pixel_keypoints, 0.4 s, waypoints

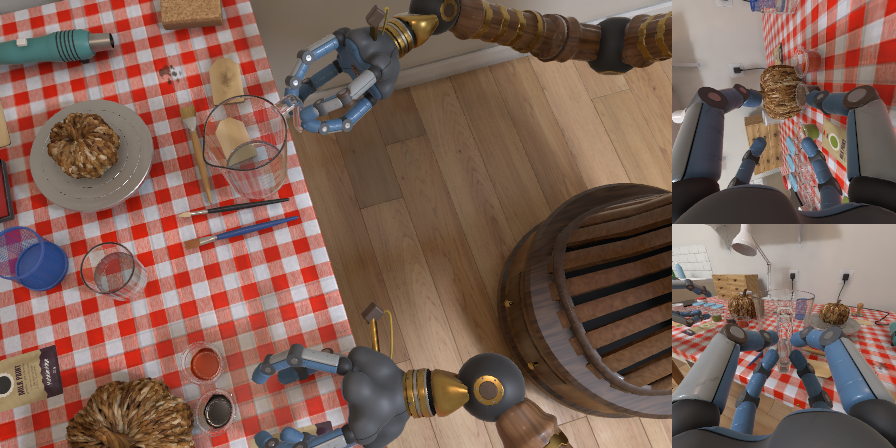R -53 -178 928, -76 62 -18, -46 -32 83, 26, tips 0 -24 177, 23 3 177, 2 22 177, -21 -3 176. L -77 247 809, -94 17 28, 17 -50 85, 91, tips 0 55 179, 55 0 179, 0 -55 179, -55 0 179. Camera 970, 2 -29 -96

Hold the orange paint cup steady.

R523263500470331506462326492t502518489i478484486m486481489r517516490 L511721530439700527422792525t500500500i500500500m500500500r500500500
